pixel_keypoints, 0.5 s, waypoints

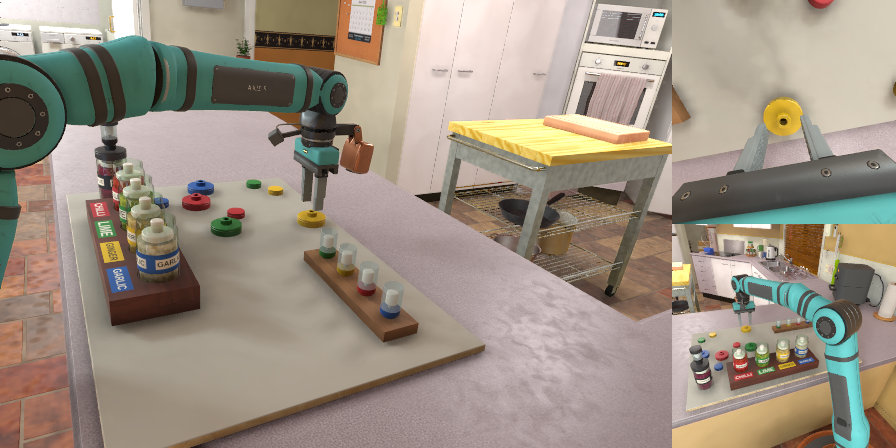R -50 -50 1033, -10 91 39, -49 -39 78, 44. Camera 432, 9 -91 -40

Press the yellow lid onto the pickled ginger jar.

R480393507482483507469467506
